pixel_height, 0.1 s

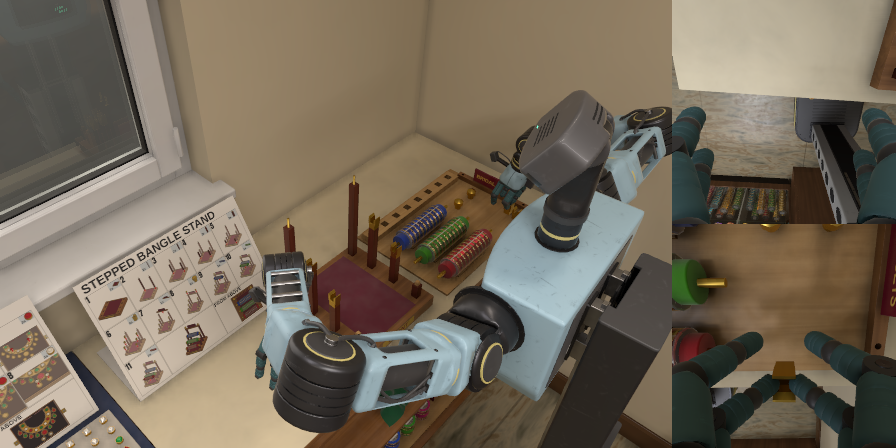R 478 1068 1300, -12 98 12, 69 -1 72, 30, tips 19 -23 131, 19 23 131, -19 12 128, -19 -12 128. L -84 918 664, 0 100 0, 65 0 76, 112, tips 19 66 131, 19 -66 131, -19 -66 131, -19 66 131. Base. Camera 1174, 0 66 75, 100 0 0

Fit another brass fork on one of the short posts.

R492204125499499500501t500500500i500500500m500490496r500510496 L291354256500500500500
